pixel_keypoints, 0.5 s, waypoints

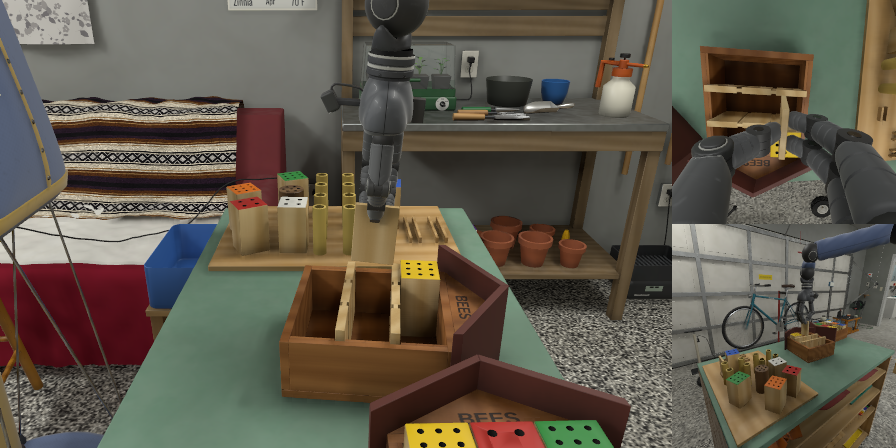R 57 -28 769, -6 91 42, 10 -41 90, 1, tips 0 -13 176, 15 11 178, -15 11 178. Base. Camera 1319, 0 -92 -38

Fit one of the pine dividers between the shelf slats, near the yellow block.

R547362486538491488538485483t500530482i500477489m500476488 B500500500
